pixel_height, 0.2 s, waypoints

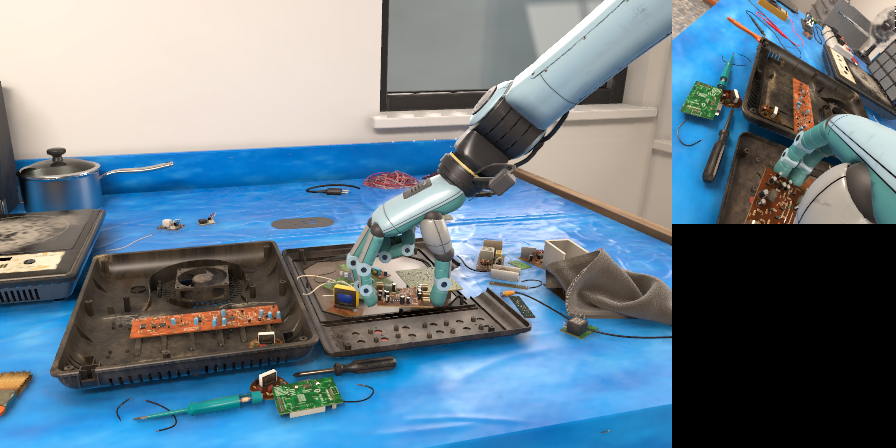R 88 335 716, -1 100 0, -100 -1 7, 69, tips 18 10 148, 28 96 149, 8 97 149, -12 50 69, -26 49 62. Camera 405, 0 32 95, 100 0 0

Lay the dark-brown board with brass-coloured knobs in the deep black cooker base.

R363282088500494500485t500508500i500496500m500497499r500500500l500500500
